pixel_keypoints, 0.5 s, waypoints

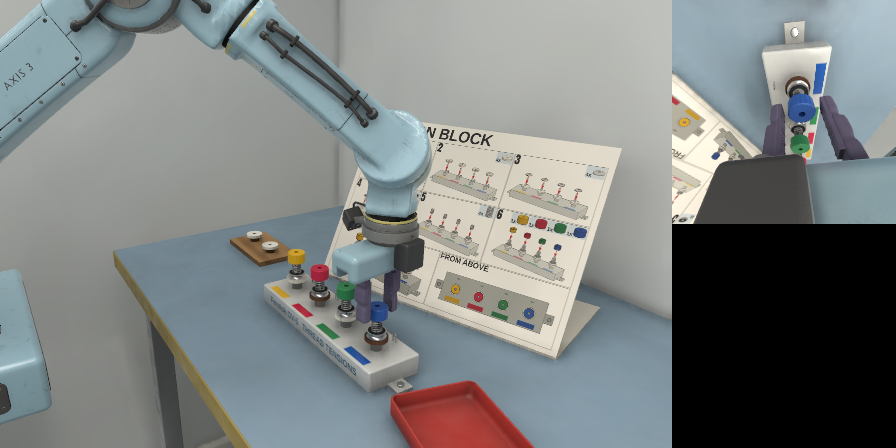R 65 99 715, -1 94 34, -76 21 -61, 36. Camera 427, 0 -94 -34

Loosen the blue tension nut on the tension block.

R558491473575634434533619515
